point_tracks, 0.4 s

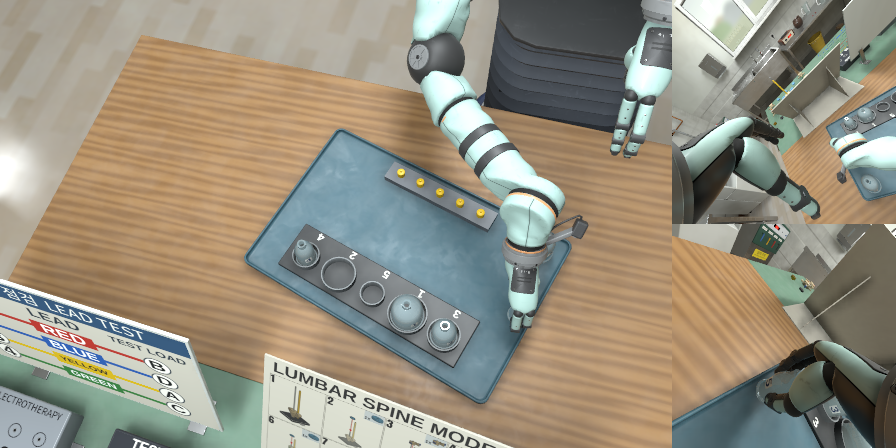R 295 137 1084, 11 41 90, -18 90 -39, 23, tips 13 21 104, 20 58 105, 5 57 105. L 335 -129 780, 11 42 90, 26 -89 38, 81, tips 13 10 103, 18 -89 104, 3 -90 105. Camera 1103, -11 -41 -90
0: (529.8, 283.4, 0.975)
1: (519.8, 295.4, 1.092)
2: (517.7, 321.1, 1.075)
3: (0.013, 0.021, 0.104)
4: (0.020, 0.058, 0.105)
5: (0.005, 0.057, 0.105)
10: (658.0, 42.9, 0.672)
11: (629.0, 76.1, 0.799)
12: (620.0, 147.9, 0.761)
13: (0.013, 0.010, 0.103)
14: (0.018, -0.089, 0.104)
15: (0.003, -0.090, 0.105)

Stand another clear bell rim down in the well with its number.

0: (519.6, 269.3, 0.934)
1: (509.9, 287.9, 1.048)
2: (508.4, 305.3, 1.037)
3: (0.014, 0.030, 0.102)
4: (0.019, 0.052, 0.104)
5: (0.005, 0.053, 0.104)
10: (658.1, 43.0, 0.672)
11: (629.2, 76.2, 0.799)
12: (620.2, 148.0, 0.761)
